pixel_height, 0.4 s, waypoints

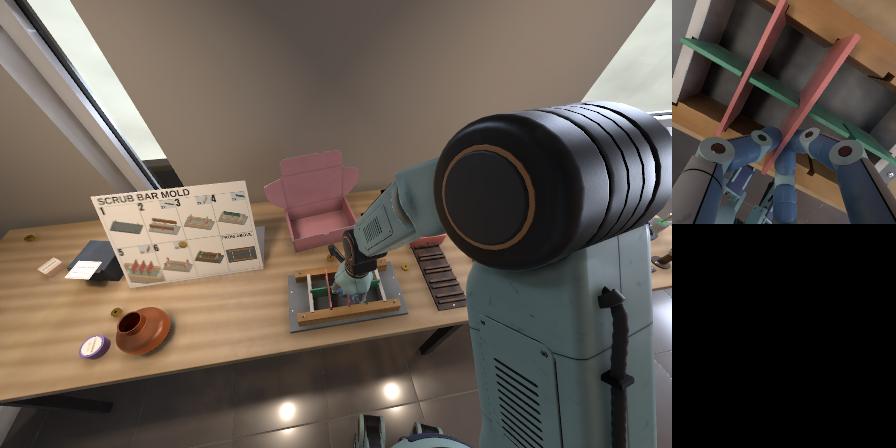R 36 664 303, -9 100 3, 98 8 16, 2, tips 0 -11 147, 6 5 146, -7 5 146. Base. Head 8 50. Camera 746, 0 77 64, 100 0 0

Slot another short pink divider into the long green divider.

R348294073500500500498t500507496i495495496m505496497
